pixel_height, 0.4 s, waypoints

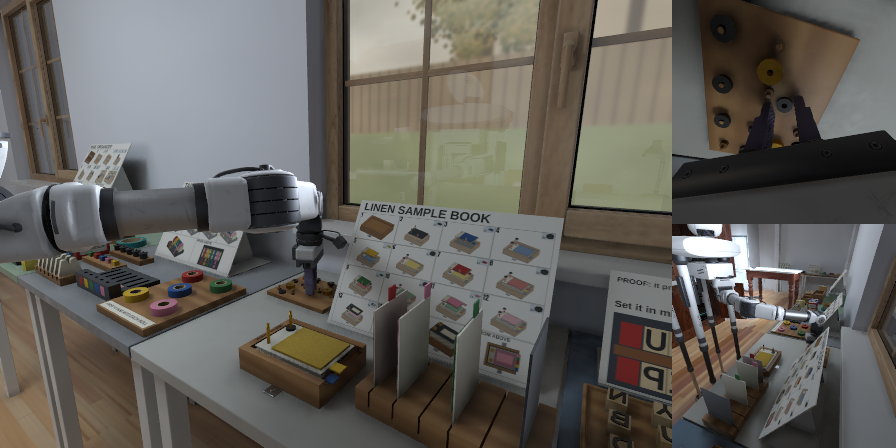R -68 361 888, 0 100 1, -17 1 -98, 25. Base. Camera 392, 0 21 98, 100 1 0

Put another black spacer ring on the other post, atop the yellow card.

R310288025500500500490 B500500500
